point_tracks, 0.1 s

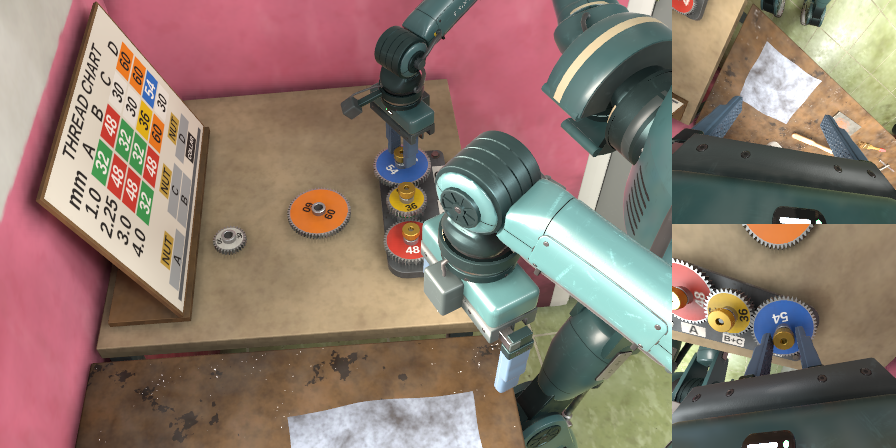R 111 -120 1264, 7 63 77, -55 -62 56, 32. L 129 101 725, 7 64 77, 45 66 -59, 110. Base. Camera 979, -7 -64 -77
0: (400.5, 97.0, 1.172)
1: (410.5, 160.4, 1.250)
2: (391.8, 142.9, 1.279)
10: (478.1, 252.8, 0.633)
11: (509.1, 382.0, 0.686)
12: (433.2, 280.6, 0.763)
base: (0.000, 0.000, 0.000)

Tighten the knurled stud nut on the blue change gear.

0: (400.6, 97.1, 1.172)
1: (415.0, 156.4, 1.255)
2: (387.0, 146.9, 1.274)
10: (478.1, 252.9, 0.633)
11: (509.1, 382.0, 0.686)
12: (433.2, 280.6, 0.763)
